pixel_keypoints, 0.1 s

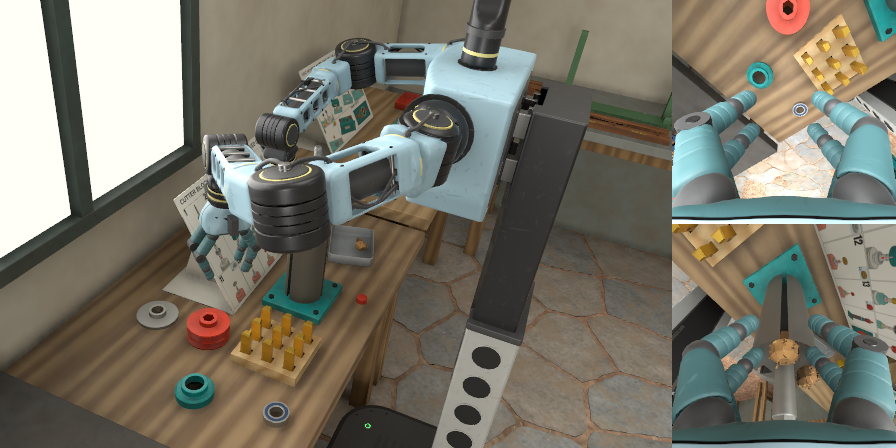R -98 -10 1332, 7 76 64, -61 -47 63, 45, tips 19 -31 131, 19 30 131, -19 30 132, -19 -30 131. L -203 71 1112, -11 84 54, 88 -17 45, 50, tips 19 33 131, 19 -33 131, -19 -33 131, -19 33 131. Base. Camera 954, 11 -84 -53

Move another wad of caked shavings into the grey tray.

R447424500462501502447482499t500504500i500497500m500492500r500509501 L389473500407551501368563499t500500499i500500500m500500500r500500500 B500500500
